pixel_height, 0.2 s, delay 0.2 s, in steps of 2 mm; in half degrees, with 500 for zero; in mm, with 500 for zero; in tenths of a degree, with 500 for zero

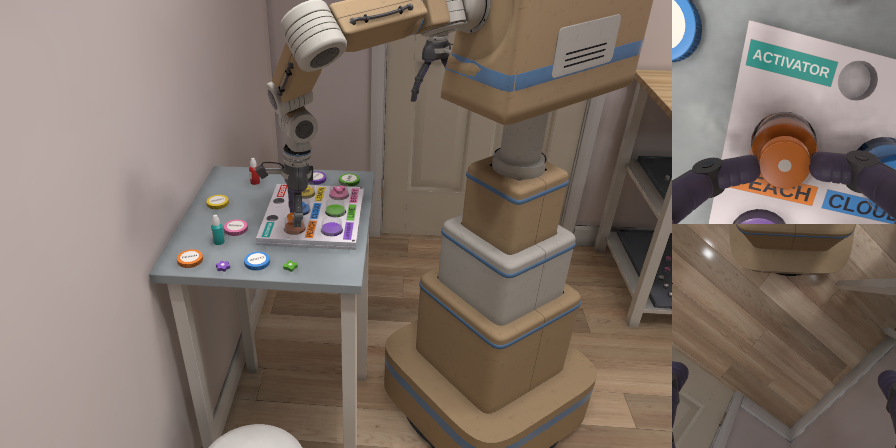R 269 621 1646, 1 100 -2, -84 0 -54, 126, tips 0 -74 146, 0 74 147. L -108 735 1154, -9 100 -1, -18 0 98, 28, tips 0 23 130, 0 -22 130. Base. Camera 1559, -1 54 84, 100 2 0

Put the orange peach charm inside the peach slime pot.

Ri500500500 L293219412500500500505t500503500i500497500
